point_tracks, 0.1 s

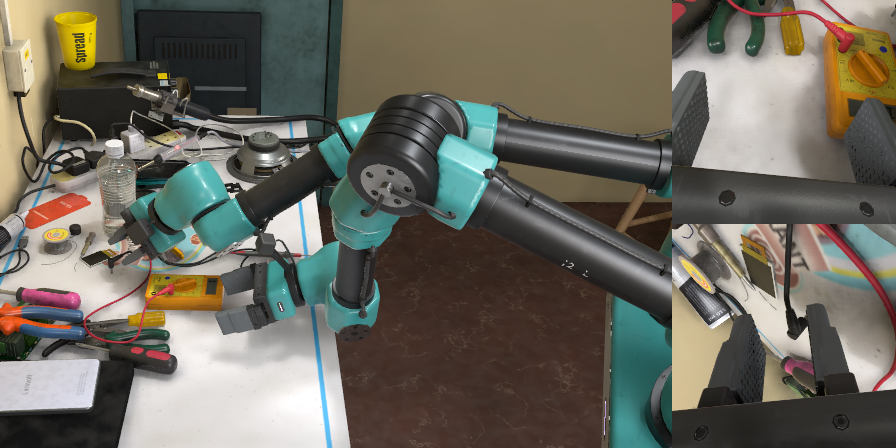R -361 40 1544, -72 49 48, 56 83 -1, 31. L -169 123 1412, -96 25 11, -4 -51 86, 94. Camera 1636, 5 -86 -51
0: (169.5, 211.3, 1.486)
1: (117.0, 233.9, 1.544)
2: (133.5, 258.6, 1.544)
10: (300.7, 282.4, 1.399)
11: (230.0, 280.8, 1.461)
12: (225.4, 323.3, 1.364)

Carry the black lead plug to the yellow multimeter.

0: (168.5, 215.7, 1.496)
1: (118.0, 240.4, 1.554)
2: (131.0, 260.0, 1.553)
10: (300.7, 282.5, 1.399)
11: (230.0, 280.8, 1.461)
12: (225.3, 323.4, 1.363)
